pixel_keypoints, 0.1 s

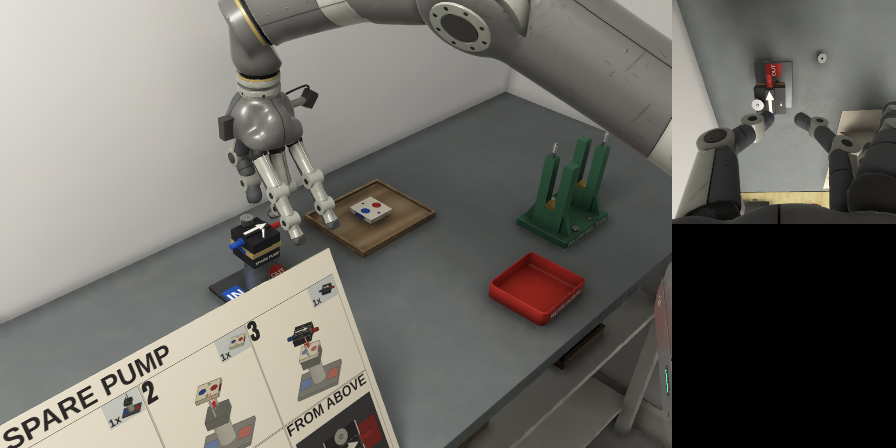R -109 -39 1115, -2 82 57, 64 45 -62, 27, tips 0 -26 176, 30 124 157, 0 24 178, -30 124 157. Base. Camera 803, 3 -82 -57

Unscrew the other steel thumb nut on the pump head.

R410350524409441526419466518t500501500i500500500m500500500r500500500 B500500500
